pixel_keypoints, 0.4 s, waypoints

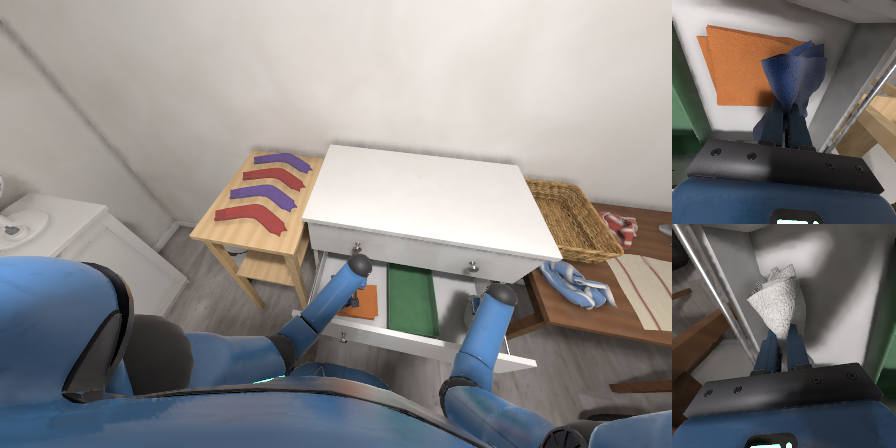R 537 334 824, 27 56 79, -94 -1 33, 14. L 46 241 864, -11 51 85, -97 -22 1, 11. Base. Head 11 52. Camera 965, 0 -62 -78

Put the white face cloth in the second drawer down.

R636624549632637546625635541 L530589535520600530525602531 B500500500
